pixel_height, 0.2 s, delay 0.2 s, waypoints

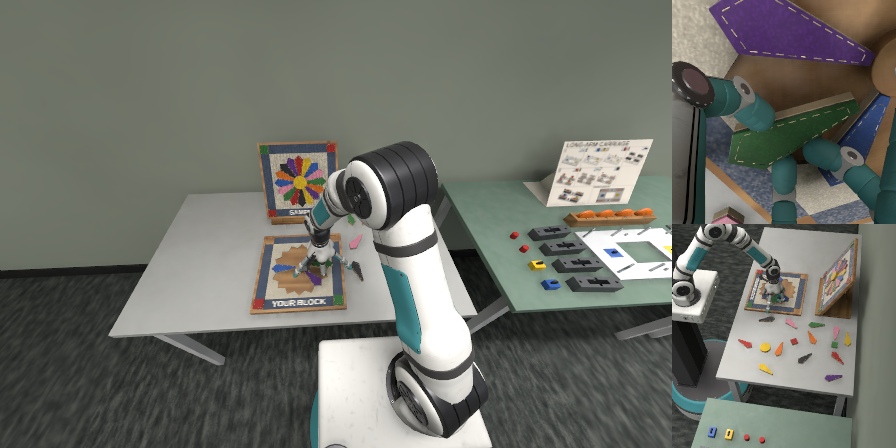R -54 765 458, 0 100 0, -16 0 99, 29, tips 0 -23 132, 103 -34 137, 12 17 132, -14 19 133, -103 -33 137. Base. Camera 797, 0 75 66, 100 0 0

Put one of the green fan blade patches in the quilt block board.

R318264024500500500498t500501499i500500500m501500500r501499499l500500500 B500500500
